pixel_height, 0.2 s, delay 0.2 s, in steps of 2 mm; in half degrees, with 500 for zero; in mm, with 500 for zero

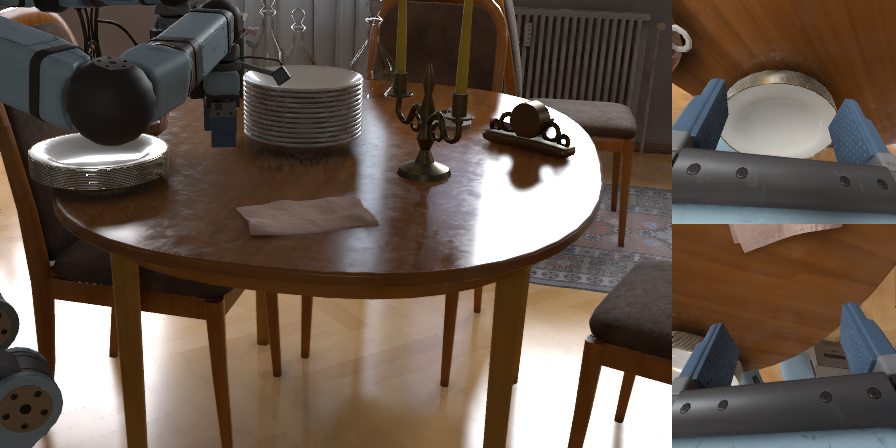R -183 378 1418, -2 100 0, 24 0 -97, 94. L -306 356 1749, 0 100 0, 53 0 -85, 94. Camera 1315, 1 35 94, 100 -2 0

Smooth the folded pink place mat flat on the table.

R212120477499499501500 L177075479
